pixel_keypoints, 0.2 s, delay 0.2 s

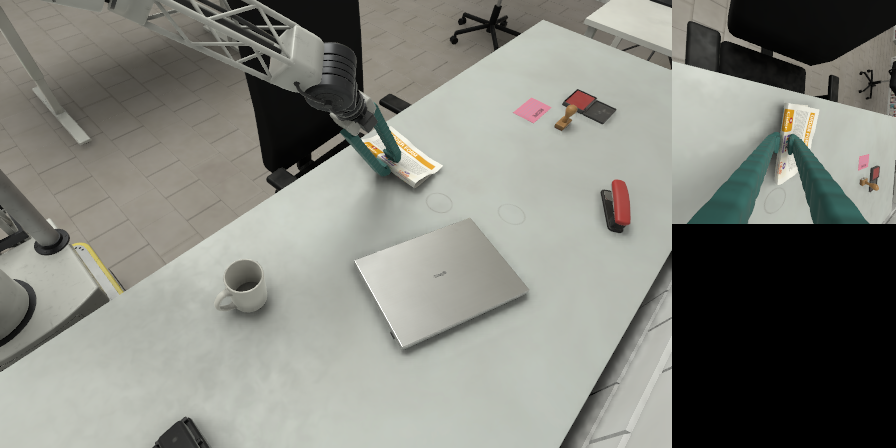R 140 -175 1074, 36 21 91, 63 -78 -7, 19. Camera 1535, 4 -61 -79

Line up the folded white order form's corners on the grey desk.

R535385500546411500552400498
